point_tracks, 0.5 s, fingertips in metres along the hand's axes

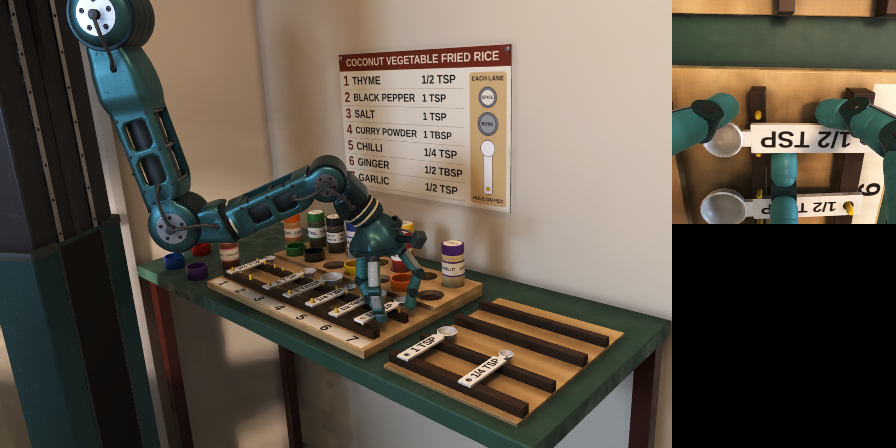R 85 141 1033, 13 98 14, -97 16 -20, 46, tips 0 -43 153, 29 17 154, -15 9 151. Base. Camera 479, -7 -96 -28
0: (375.9, 236.6, 1.016)
1: (402.7, 301.5, 1.040)
2: (366.3, 308.8, 1.027)
3 thumb: (0.000, -0.043, 0.153)
4 index: (0.029, 0.017, 0.154)
5 middle: (-0.015, 0.009, 0.151)
base: (0.000, 0.000, 0.000)

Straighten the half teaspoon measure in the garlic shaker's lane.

0: (376.7, 241.1, 1.019)
1: (402.4, 306.0, 1.042)
2: (368.1, 312.8, 1.029)
3 thumb: (0.000, -0.042, 0.153)
4 index: (0.028, 0.016, 0.154)
5 middle: (-0.012, 0.007, 0.149)
